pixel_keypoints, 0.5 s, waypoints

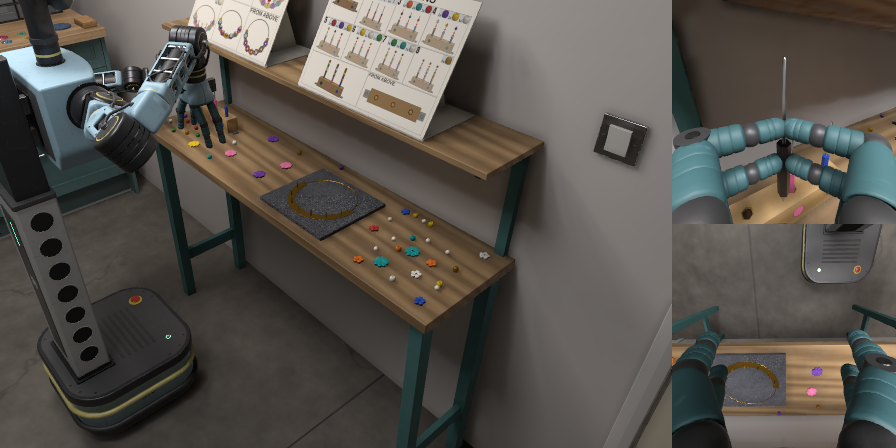R -331 -228 1403, -1 81 58, -67 -44 60, 112, tips 19 -66 131, 19 66 131, -19 66 131, -19 -66 131. L -465 -511 1958, 98 -12 17, 21 57 -79, 0, tips 19 6 107, 19 -6 107, -19 -9 109, -19 9 109. Base. Camera 1706, 1 -81 -58

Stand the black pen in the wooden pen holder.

R359291500380374500351347500m500500500r500500500 L333287530368285530368282530t500497498i500505497m500507495r500492495 B500500500
